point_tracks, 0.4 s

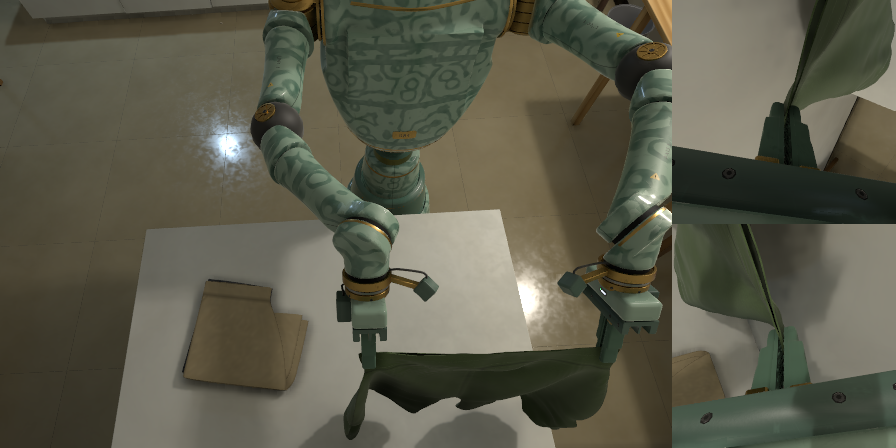R 50 205 695, 5 92 39, -1 39 -92, 3. L 409 193 685, 4 92 39, 1 -39 92, 3. Base. Camera 1246, -4 -45 -89
0: (366.2, 289.5, 0.648)
1: (367.2, 351.8, 0.706)
2: (368.1, 361.8, 0.685)
10: (621.2, 281.8, 0.638)
11: (601.1, 345.7, 0.696)
12: (609.2, 355.6, 0.674)
base: (0.000, 0.000, 0.000)

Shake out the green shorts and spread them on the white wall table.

0: (366.4, 289.0, 0.648)
1: (367.5, 352.1, 0.704)
2: (368.2, 360.7, 0.686)
10: (621.5, 281.1, 0.638)
11: (601.9, 345.8, 0.694)
12: (609.1, 354.6, 0.675)
